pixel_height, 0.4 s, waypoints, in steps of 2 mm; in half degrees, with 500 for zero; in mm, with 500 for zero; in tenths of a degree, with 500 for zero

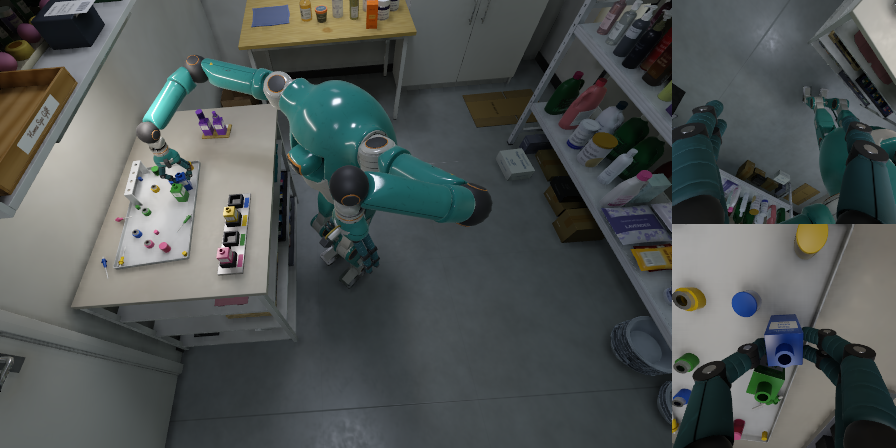R -679 954 823, 0 100 -1, 90 0 43, 33, tips 0 -25 145, 12 25 146, -12 25 146. L 0 681 353, 0 100 0, -68 0 73, 126, tips 0 75 145, 12 -74 147, -12 -74 147. Base. Camera 1874, -4 85 52, 100 5 0

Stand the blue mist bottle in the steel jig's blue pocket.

R179175463500500500485t500513496i500489497m500489497 L349245597500500500500 B500500500
